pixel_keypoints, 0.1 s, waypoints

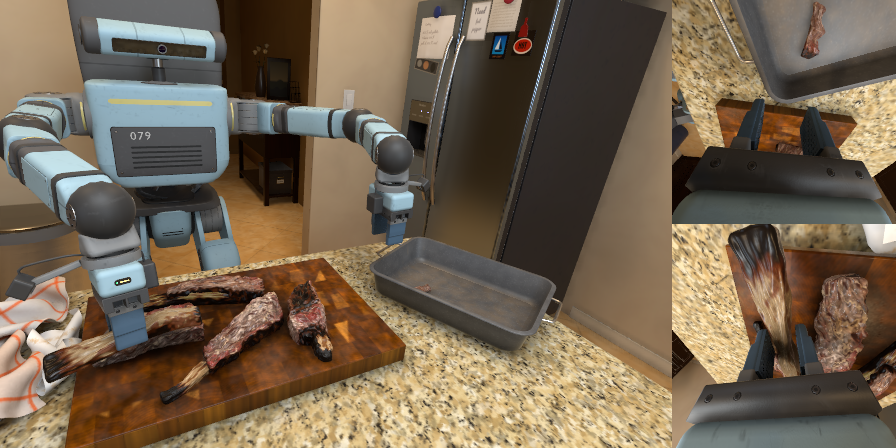R -291 152 529, 8 98 20, -64 -11 76, 29. L 111 20 823, -3 91 41, 44 38 -82, 46. Camera 1386, 7 -92 -38

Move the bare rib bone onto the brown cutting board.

R276521495296648518292641476 L554434500
